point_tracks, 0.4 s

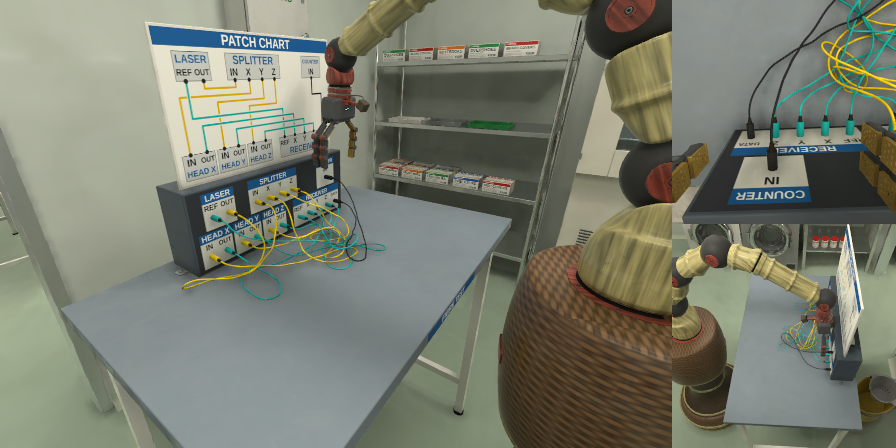R 2 -179 980, -4 89 45, -61 33 -72, 132. Base. Camera 418, -2 -92 -40
0: (337.4, 118.4, 0.927)
1: (350.7, 156.2, 1.035)
2: (318.8, 166.8, 0.926)
base: (0.000, 0.000, 0.000)

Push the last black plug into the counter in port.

0: (343.6, 100.7, 0.815)
1: (356.3, 144.8, 0.926)
2: (320.8, 155.2, 0.816)
